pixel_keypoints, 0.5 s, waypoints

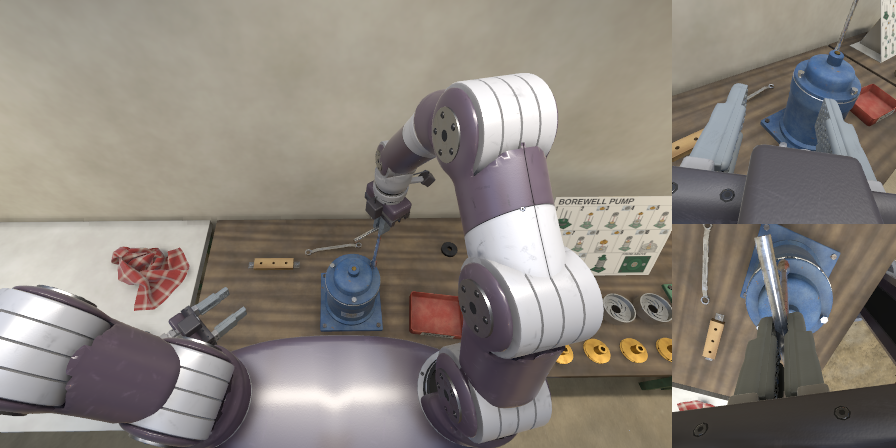R 109 4 765, 0 55 84, 54 70 -46, 9. L -237 182 738, 68 -50 53, 72 59 -37, 56. Base. Camera 1062, 0 -55 -84

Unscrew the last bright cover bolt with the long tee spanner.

R553448484540488490551507482 L347671500 B500500500
